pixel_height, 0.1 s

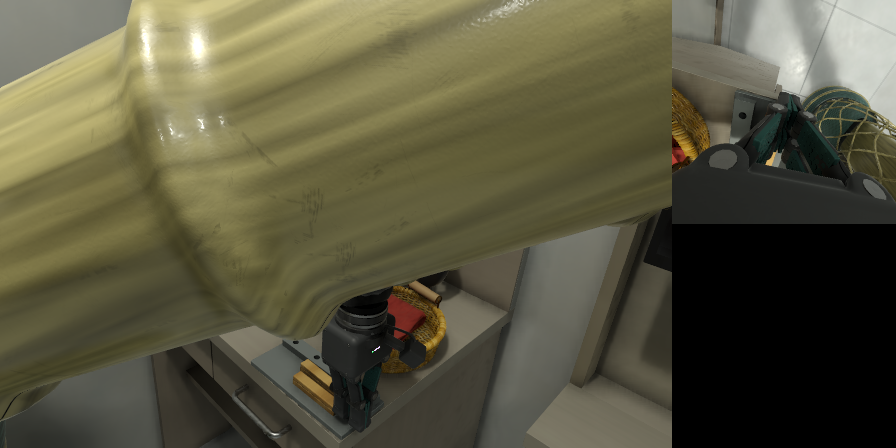R 48 493 482, 0 100 -1, -70 -1 -72, 0. Base. Camera 528, 2 42 91, 100 -5 0

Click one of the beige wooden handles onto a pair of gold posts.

R339400035501500499500 B500500500
